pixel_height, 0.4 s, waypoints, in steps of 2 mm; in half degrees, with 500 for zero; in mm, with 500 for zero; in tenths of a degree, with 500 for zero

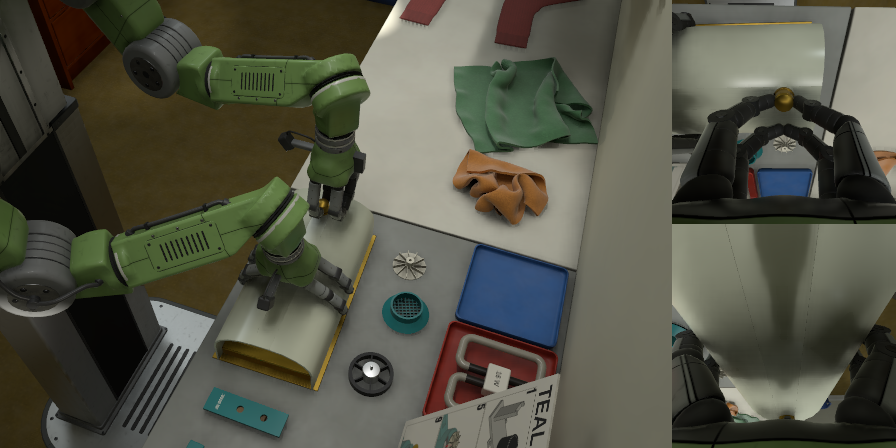R -51 879 597, 8 97 22, -95 0 33, 126, tips 18 -85 139, 18 84 139, -18 82 141, -18 -83 140. L 8 817 715, -1 100 1, 36 0 93, 16, tips 18 15 146, 18 -17 146, -18 -6 142, -18 6 142. Base. Camera 1704, 1 77 64, 100 -2 0

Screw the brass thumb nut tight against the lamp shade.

R296285412500500500500t500526509i501455510m501431505r500576503 L324210444499608500485t500487494i500519492m500505498r500494497 B500500500
